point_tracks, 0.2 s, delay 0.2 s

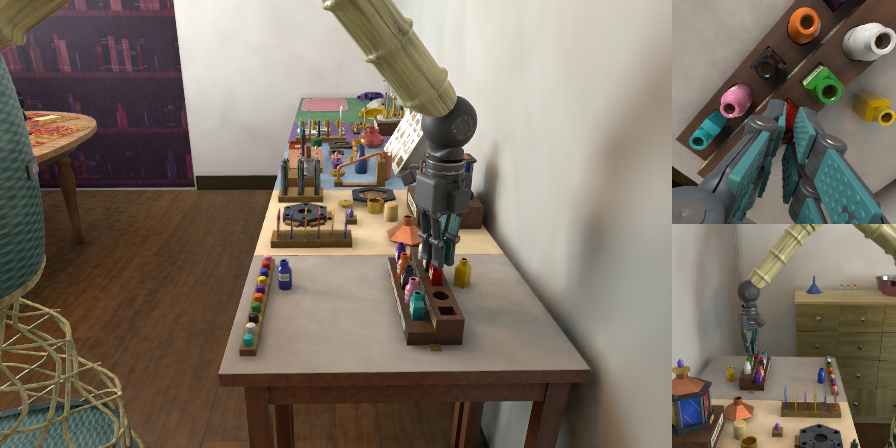R 180 53 869, 0 92 39, 88 -19 44, 10. Camera 494, 0 -92 -39
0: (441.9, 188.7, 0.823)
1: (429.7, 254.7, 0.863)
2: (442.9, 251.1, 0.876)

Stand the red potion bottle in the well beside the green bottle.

0: (441.9, 188.8, 0.823)
1: (425.9, 255.9, 0.859)
2: (446.7, 250.2, 0.880)
